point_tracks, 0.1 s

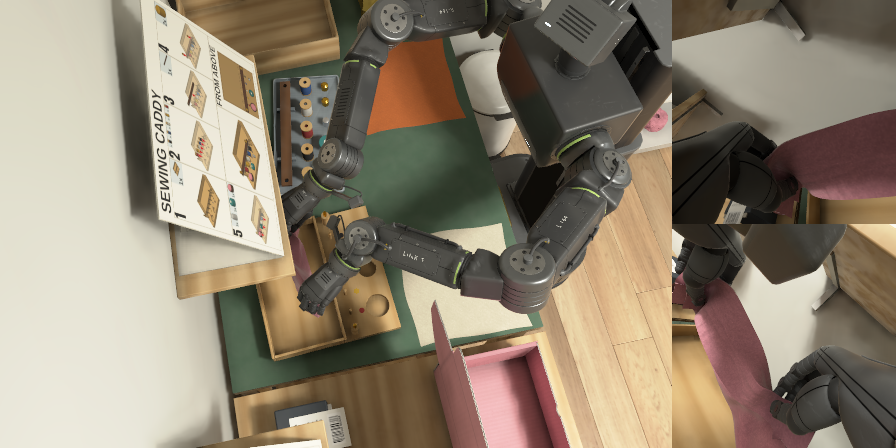R -93 11 1391, -18 49 85, -80 43 -42, 0, tips 14 37 102, 18 50 105, 3 50 105, -11 46 103, -23 47 92. L -50 153 1335, -16 52 84, 74 -50 45, 0, tips 14 -36 102, 17 -49 105, 4 -47 105, -10 -43 102, -23 -45 92. Base. Camera 1458, -4 -36 -93
0: (299.0, 198.4, 1.289)
1: (295.1, 226.2, 1.395)
2: (287.3, 230.3, 1.387)
3: (0.014, 0.037, 0.102)
4: (0.018, 0.050, 0.105)
5: (0.003, 0.050, 0.105)
6: (-0.011, 0.046, 0.103)
7: (-0.023, 0.047, 0.092)
10: (318.5, 271.3, 1.234)
11: (313.9, 295.5, 1.340)
12: (306.4, 301.0, 1.331)
13: (0.014, -0.036, 0.102)
14: (0.017, -0.049, 0.105)
15: (0.004, -0.047, 0.105)
16: (-0.010, -0.043, 0.102)
17: (-0.023, -0.045, 0.092)
base: (0.000, 0.000, 0.000)

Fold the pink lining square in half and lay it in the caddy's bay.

0: (295.5, 200.2, 1.295)
1: (291.0, 228.2, 1.400)
2: (283.3, 232.3, 1.392)
3: (0.014, 0.042, 0.100)
4: (0.018, 0.046, 0.103)
5: (0.003, 0.048, 0.104)
7: (-0.023, 0.048, 0.092)
10: (313.8, 273.0, 1.241)
11: (309.2, 297.5, 1.346)
12: (301.9, 302.9, 1.337)
13: (0.014, -0.041, 0.101)
14: (0.017, -0.044, 0.103)
15: (0.004, -0.044, 0.104)
16: (-0.010, -0.044, 0.102)
